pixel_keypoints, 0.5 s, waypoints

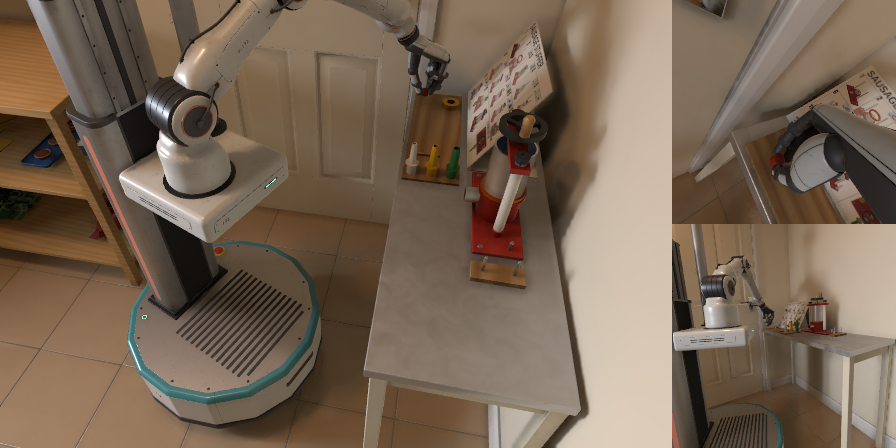R 289 -439 1538, 5 77 64, 94 -25 24, 15, tips 22 48 176, 34 87 178, 9 82 177, -15 61 80, -31 60 72. Base. Camera 1594, -1 -70 -71

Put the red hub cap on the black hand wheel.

R607239431600298436606297433t501504499i499496499m499501500r500499502l501499502 B500500500
